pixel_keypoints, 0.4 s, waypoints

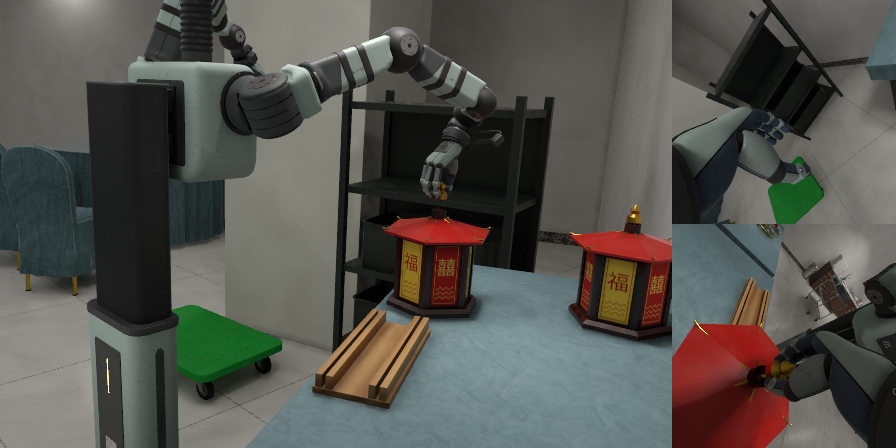R 234 -67 1342, -4 97 23, -74 13 -66, 21, tips 13 22 104, 18 56 105, 3 56 105, -10 51 102. L -208 -340 1709, -4 98 22, -68 13 -72, 51, tips 13 -7 104, 18 -71 105, 3 -71 105, -11 -71 102. Base. Camera 487, 4 -97 -22

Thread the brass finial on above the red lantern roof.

R607375503607455497599457504t501516495i499489497m500495498r500500500 L427256500416320498437321502t500500500i500500500m500500500r500500500 B500501500
